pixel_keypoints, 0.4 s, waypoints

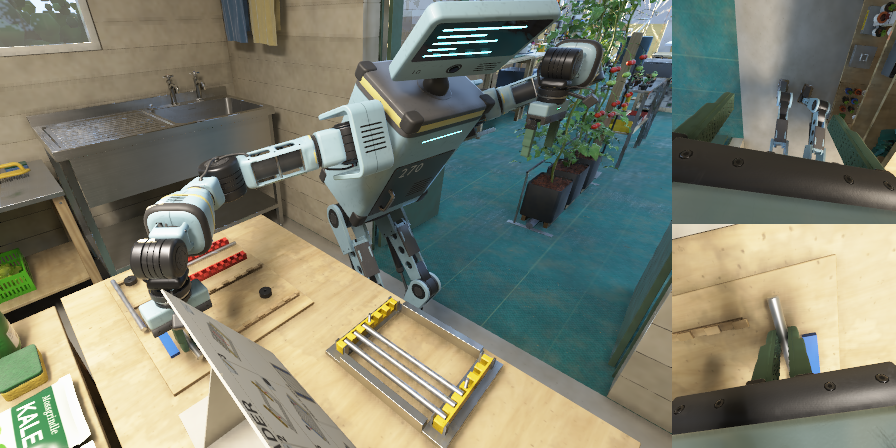R -295 237 706, 2 86 51, -72 37 -59, 11. L 547 -209 954, 2 86 52, -81 32 -50, 110. Base. Camera 597, -2 -86 -51

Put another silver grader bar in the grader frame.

R353556472372625471363633480 L712316501 B500500500
